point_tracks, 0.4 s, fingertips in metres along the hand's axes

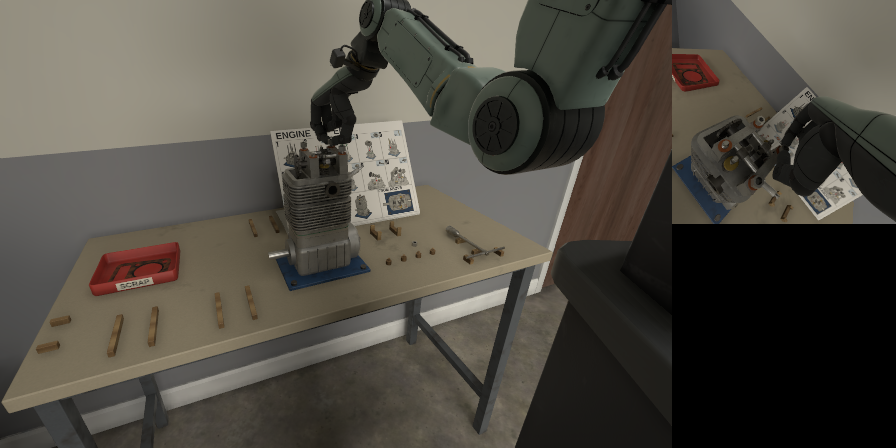R -9 -172 750, 1 90 44, -65 -33 69, 1, tips 22 41 128, 25 68 131, 8 54 75, -13 52 68. Base. Camera 1218, -1 -90 -45
0: (330.0, 85.4, 0.697)
1: (334.2, 145.1, 0.743)
2: (328.0, 143.5, 0.758)
3 thumb: (0.022, 0.041, 0.128)
4 index: (0.025, 0.068, 0.131)
5 middle: (0.008, 0.054, 0.075)
6 ring: (-0.013, 0.052, 0.068)
base: (0.000, 0.000, 0.000)

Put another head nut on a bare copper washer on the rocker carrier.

0: (331.1, 86.1, 0.696)
1: (332.8, 146.1, 0.740)
2: (331.4, 143.9, 0.758)
3 thumb: (0.023, 0.044, 0.127)
4 index: (0.025, 0.064, 0.129)
5 middle: (0.008, 0.054, 0.076)
